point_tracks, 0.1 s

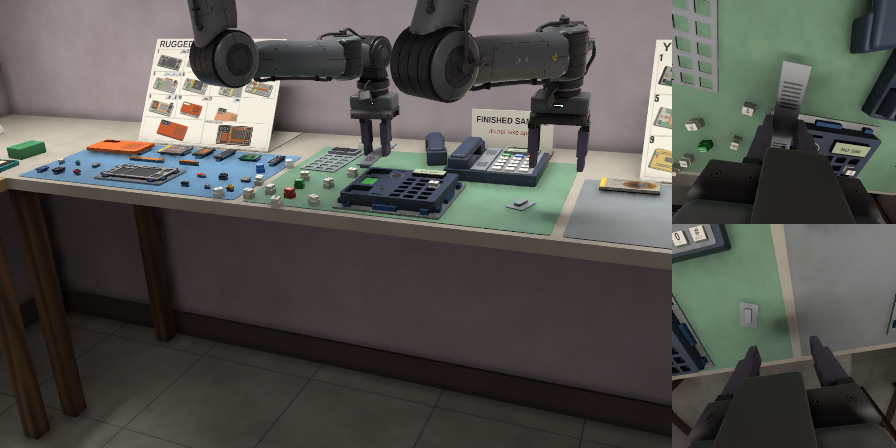R 396 -112 1263, 5 92 38, 91 11 -40, 71. L 90 -163 1540, 8 93 37, 91 8 -41, 31. Base. Camera 494, -6 -93 -38
0: (560.3, 94.1, 1.218)
1: (529.9, 158.7, 1.282)
2: (582.5, 162.5, 1.245)
10: (372.9, 94.0, 1.496)
11: (387.3, 149.0, 1.530)
12: (365.5, 148.1, 1.551)
base: (0.000, 0.000, 0.000)

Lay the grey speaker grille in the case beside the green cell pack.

0: (560.3, 94.0, 1.218)
1: (530.0, 158.6, 1.282)
2: (582.5, 162.4, 1.245)
10: (377.7, 99.7, 1.447)
11: (392.3, 156.4, 1.480)
12: (371.4, 155.7, 1.499)
